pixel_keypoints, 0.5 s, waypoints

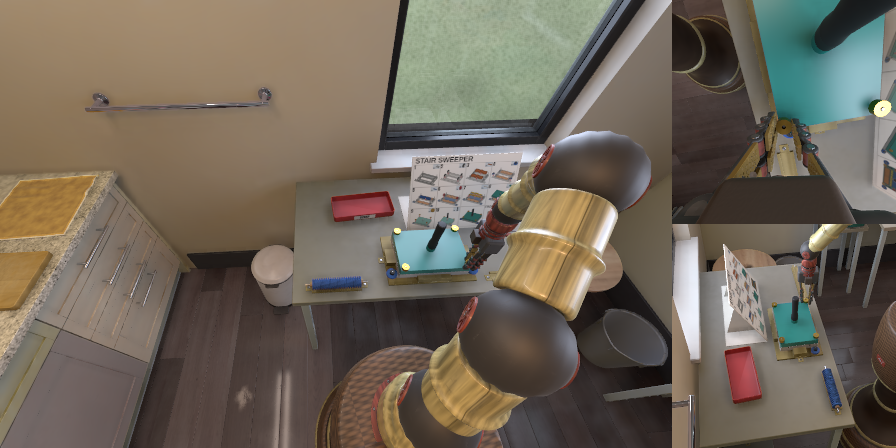R 460 128 968, 0 60 80, 8 -79 60, 23. Base. Camera 951, 0 -60 -80

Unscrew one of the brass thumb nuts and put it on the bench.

R649520487634556491633544485 B500500500
